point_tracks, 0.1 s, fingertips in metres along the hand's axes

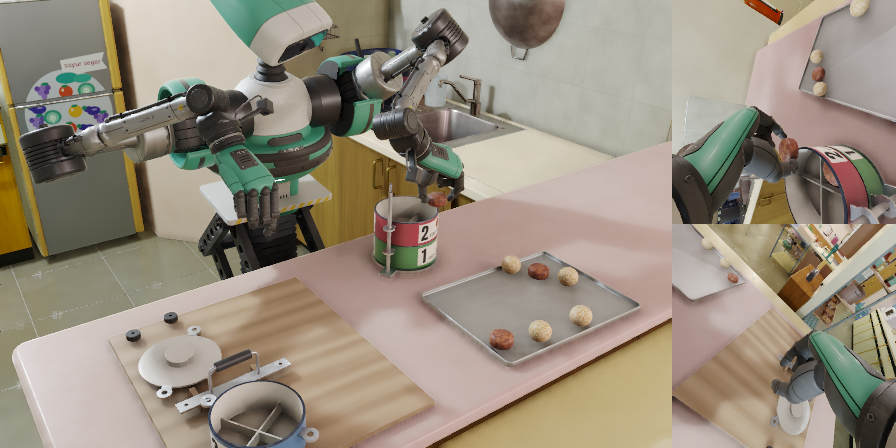R -128 2 1103, 0 89 46, 67 34 -66, 13, tips 15 27 124, 15 66 125, 6 43 74, -10 40 66, -22 39 60. L 206 -55 1319, -2 61 79, -99 7 -8, 22, tips 15 -21 125, 15 -72 126, 7 -44 71, -10 -41 63, -22 -39 57. Base. Camera 701, -1 -89 -45
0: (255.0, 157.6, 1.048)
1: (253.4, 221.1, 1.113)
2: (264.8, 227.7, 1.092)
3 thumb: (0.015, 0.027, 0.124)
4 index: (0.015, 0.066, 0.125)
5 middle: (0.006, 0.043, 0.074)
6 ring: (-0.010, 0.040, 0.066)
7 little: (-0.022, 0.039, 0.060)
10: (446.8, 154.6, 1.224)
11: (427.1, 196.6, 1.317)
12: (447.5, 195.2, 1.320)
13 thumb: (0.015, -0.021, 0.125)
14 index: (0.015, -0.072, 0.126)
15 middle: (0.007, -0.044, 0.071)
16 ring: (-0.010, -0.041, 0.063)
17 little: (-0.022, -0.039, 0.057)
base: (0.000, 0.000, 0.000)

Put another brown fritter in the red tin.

0: (255.1, 157.8, 1.048)
1: (253.5, 221.3, 1.113)
2: (264.9, 227.8, 1.092)
5 middle: (0.006, 0.043, 0.075)
7 little: (-0.021, 0.039, 0.060)
10: (427.2, 150.7, 1.254)
11: (410.5, 191.9, 1.347)
12: (423.2, 190.6, 1.351)
13 thumb: (0.015, -0.024, 0.124)
14 index: (0.015, -0.069, 0.125)
17 little: (-0.021, -0.039, 0.057)
